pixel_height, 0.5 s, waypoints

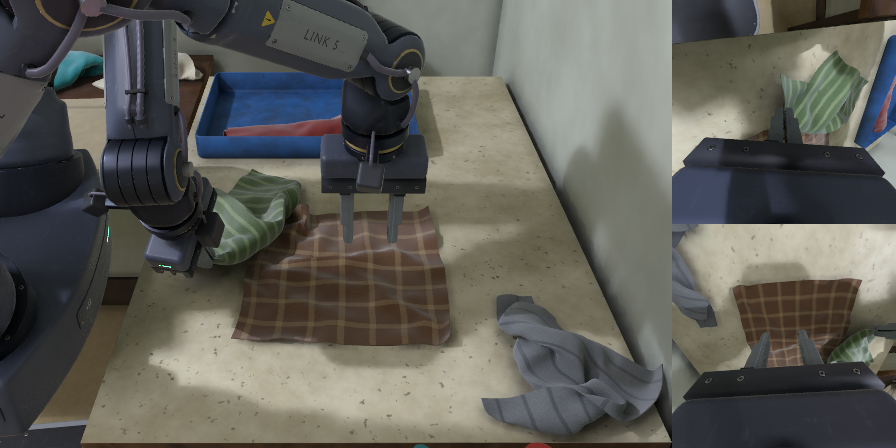R 40 480 646, 0 100 10, -100 0 0, 40. L -170 561 699, 10 87 48, 20 -49 85, 2. Base. Camera 611, 0 59 81, 100 0 0

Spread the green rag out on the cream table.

L201275029500500500501
